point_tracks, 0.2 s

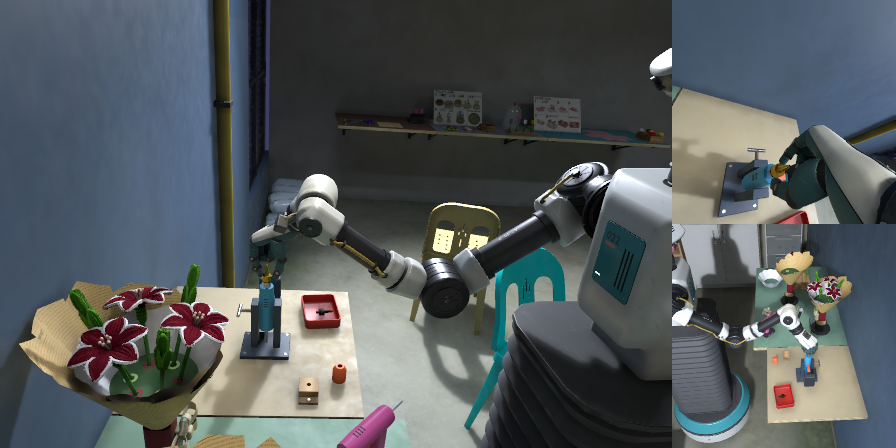R -148 108 995, -6 92 39, -89 -23 39, 11, tips 16 29 124, 16 66 126, 6 44 69, -10 39 61, -21 39 55. Base. Camera 697, 7 -92 -39
0: (267.4, 221.8, 0.947)
1: (273.0, 274.5, 0.989)
2: (261.1, 270.6, 1.001)
3: (0.016, 0.029, 0.124)
4: (0.016, 0.066, 0.126)
5: (0.006, 0.044, 0.069)
6: (-0.010, 0.039, 0.061)
7: (-0.021, 0.039, 0.055)
base: (0.000, 0.000, 0.000)

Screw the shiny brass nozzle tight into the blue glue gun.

0: (267.0, 221.7, 0.947)
1: (274.0, 272.4, 0.997)
2: (259.3, 272.4, 0.993)
3: (0.015, 0.028, 0.124)
4: (0.015, 0.066, 0.126)
5: (0.006, 0.044, 0.071)
6: (-0.010, 0.039, 0.063)
7: (-0.021, 0.039, 0.056)
